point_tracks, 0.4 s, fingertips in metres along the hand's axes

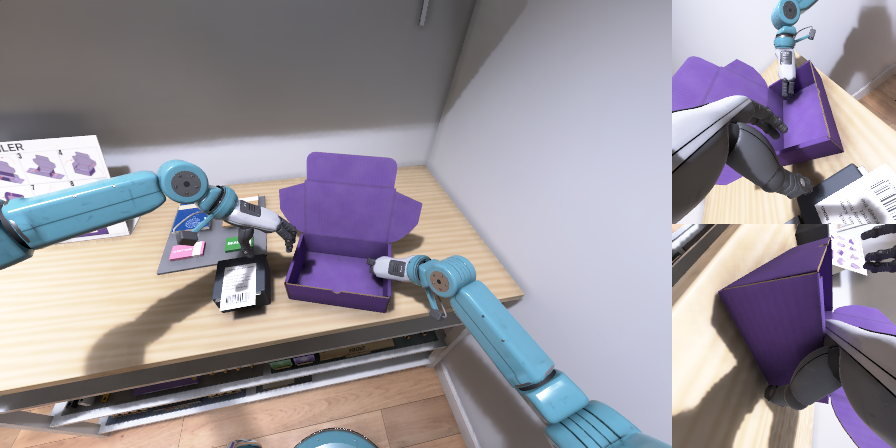R 138 124 680, 12 14 98, -97 -18 14, 30, tips 14 25 124, 21 69 126, 4 70 126. L -150 57 558, 0 70 71, -97 17 -17, 70, tips 15 -5 125, 21 -89 125, 4 -90 125. Base. Head 0 46. Camera 1397, 0 -70 -72
0: (389.6, 270.0, 0.562)
1: (394.4, 270.0, 0.677)
2: (376.2, 266.3, 0.684)
3 thumb: (0.014, 0.025, 0.124)
4 index: (0.021, 0.069, 0.126)
5 middle: (0.004, 0.070, 0.126)
10: (256.3, 209.1, 0.473)
11: (247.7, 252.5, 0.551)
12: (288.2, 244.8, 0.566)
13 thumb: (0.015, -0.005, 0.125)
14 index: (0.021, -0.089, 0.125)
15 middle: (0.004, -0.090, 0.125)
base: (0.000, 0.000, 0.000)
head: (0.000, 0.802)

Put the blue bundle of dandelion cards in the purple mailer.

0: (394.5, 261.0, 0.528)
1: (399.8, 264.8, 0.641)
2: (376.4, 260.2, 0.649)
3 thumb: (0.015, 0.019, 0.124)
4 index: (0.021, 0.074, 0.126)
5 middle: (0.004, 0.075, 0.126)
10: (256.4, 209.1, 0.473)
11: (247.8, 252.5, 0.551)
12: (288.3, 244.8, 0.566)
14 index: (0.021, -0.090, 0.125)
